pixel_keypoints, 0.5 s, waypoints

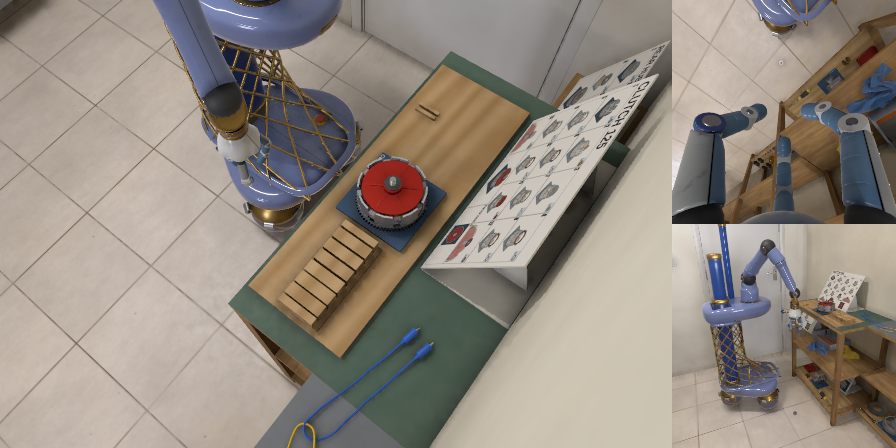R -194 -128 1236, 5 40 92, 91 36 -20, 46, tips 0 -31 146, 27 15 147, -27 16 146. Base. Camera 1838, -5 -41 -91

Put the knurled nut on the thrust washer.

R414442646410467633435482634t500500500i500500500m499500500 B500500500
